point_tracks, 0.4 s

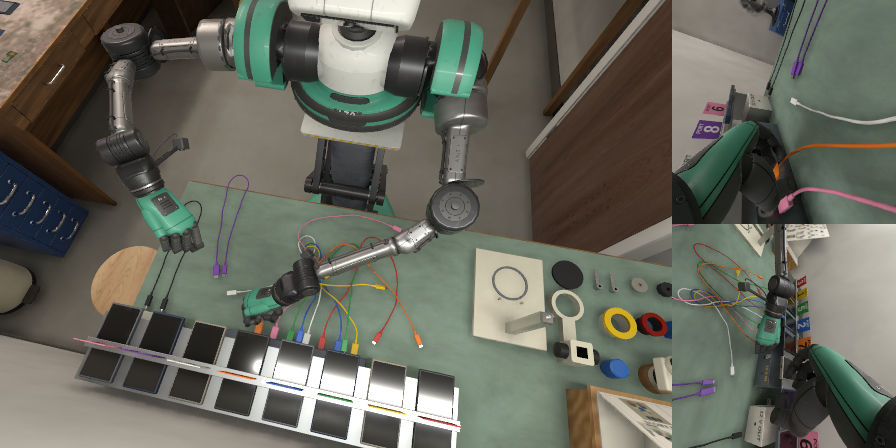R -325 42 723, -22 66 72, 80 54 -26, 12, tips 17 28 106, 17 66 108, 6 43 74, -10 41 66, -21 39 60. L -187 242 852, -13 81 57, 98 20 -6, 0, tips 18 -36 105, 19 -55 107, 6 -44 74, -10 -40 65, -21 -40 59. Base. Camera 909, 0 -42 -91
0: (175.5, 203.0, 0.637)
1: (177.0, 238.7, 0.727)
2: (187.2, 247.0, 0.719)
3: (0.017, 0.028, 0.106)
4: (0.017, 0.066, 0.108)
5: (0.006, 0.043, 0.074)
6: (-0.010, 0.041, 0.066)
7: (-0.021, 0.039, 0.060)
10: (260.2, 285.9, 0.784)
11: (264.0, 320.5, 0.852)
12: (256.2, 318.8, 0.853)
13: (0.018, -0.036, 0.105)
14: (0.019, -0.055, 0.107)
15: (0.006, -0.044, 0.074)
16: (-0.010, -0.040, 0.065)
17: (-0.021, -0.040, 0.059)
base: (0.000, 0.000, 0.000)

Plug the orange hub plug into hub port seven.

0: (175.5, 203.0, 0.637)
1: (176.9, 238.7, 0.727)
2: (187.2, 247.0, 0.719)
4: (0.017, 0.067, 0.107)
6: (-0.010, 0.041, 0.065)
10: (259.7, 289.1, 0.781)
11: (263.5, 323.6, 0.849)
12: (255.8, 321.8, 0.850)
13: (0.018, -0.037, 0.106)
14: (0.018, -0.057, 0.108)
16: (-0.010, -0.040, 0.066)
17: (-0.022, -0.039, 0.059)
